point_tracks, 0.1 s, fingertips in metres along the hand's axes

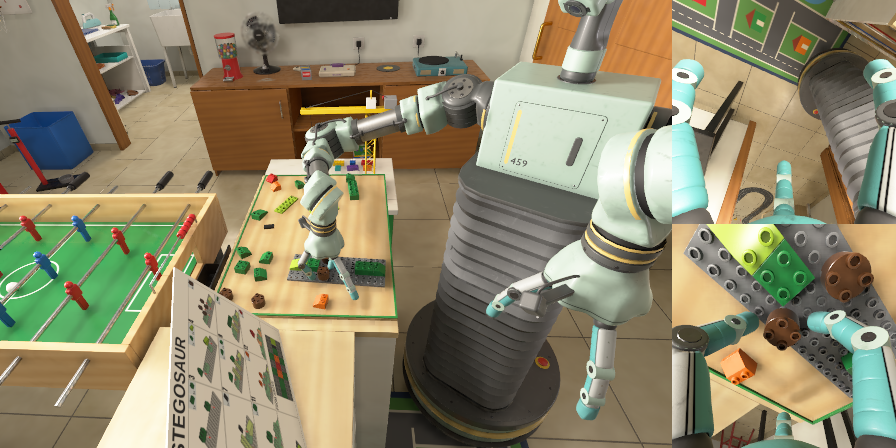R -26 128 920, 2 78 63, 99 -11 11, 104, tips 0 -34 147, 29 17 148, -98 56 127. L 280 145 444, 4 78 62, -78 -36 51, 142, tips 0 82 147, 71 -41 147, -71 -41 147. Base. Camera 708, -5 -78 -62
0: (323.2, 237.6, 0.844)
1: (301.0, 275.6, 0.914)
2: (348.7, 269.6, 0.927)
3 thumb: (0.000, -0.034, 0.147)
4 index: (0.029, 0.017, 0.148)
5 middle: (-0.098, 0.056, 0.127)
10: (600.9, 272.2, 0.370)
11: (494.8, 308.3, 0.485)
12: (640.1, 377.3, 0.403)
13 thumb: (0.000, 0.082, 0.147)
14 index: (0.071, -0.041, 0.147)
15 middle: (-0.071, -0.041, 0.147)
base: (0.000, 0.000, 0.000)

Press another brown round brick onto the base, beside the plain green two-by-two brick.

0: (323.1, 238.5, 0.846)
1: (301.2, 276.4, 0.914)
2: (348.1, 270.5, 0.928)
3 thumb: (0.000, -0.035, 0.146)
4 index: (0.028, 0.014, 0.146)
10: (600.0, 272.4, 0.370)
11: (494.3, 308.5, 0.486)
12: (639.3, 377.4, 0.403)
